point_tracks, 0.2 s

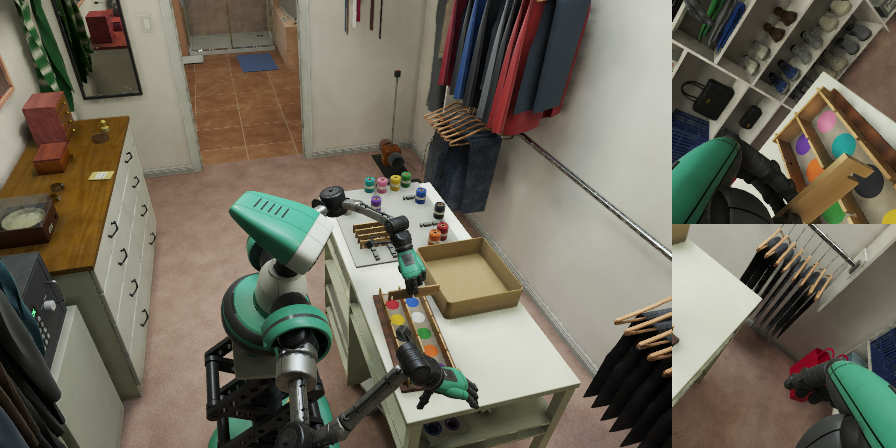R 256 415 1128, 0 80 60, 97 -14 19, 96, tips 15 -12 123, 21 106 124, 4 106 125, -13 107 122, -28 104 102. L 248 216 1571, 24 78 58, -17 -55 81, 0, tips 15 -38 124, 24 -54 125, 6 -54 125, -10 -42 56, -22 -42 51. Base. Camera 1293, 0 -80 -60
0: (450.7, 367.2, 1.056)
1: (420.2, 404.0, 1.116)
2: (465.7, 393.5, 1.139)
3: (0.015, -0.012, 0.123)
4: (0.021, 0.106, 0.124)
5: (0.004, 0.106, 0.125)
6: (-0.013, 0.107, 0.122)
7: (-0.028, 0.104, 0.102)
10: (404.4, 262.2, 1.502)
11: (409.3, 286.7, 1.580)
12: (411.2, 290.9, 1.563)
13: (0.015, -0.038, 0.124)
14: (0.024, -0.054, 0.125)
15: (0.006, -0.054, 0.125)
16: (-0.010, -0.042, 0.056)
17: (-0.022, -0.042, 0.051)
base: (0.000, 0.000, 0.000)

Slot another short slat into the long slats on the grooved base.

0: (450.6, 367.5, 1.056)
1: (420.1, 404.2, 1.117)
2: (465.6, 393.7, 1.139)
10: (408.8, 275.1, 1.459)
11: (413.8, 299.8, 1.536)
12: (415.7, 304.1, 1.520)
13: (0.017, -0.052, 0.119)
14: (0.022, -0.046, 0.123)
15: (0.005, -0.047, 0.121)
17: (-0.021, -0.041, 0.052)
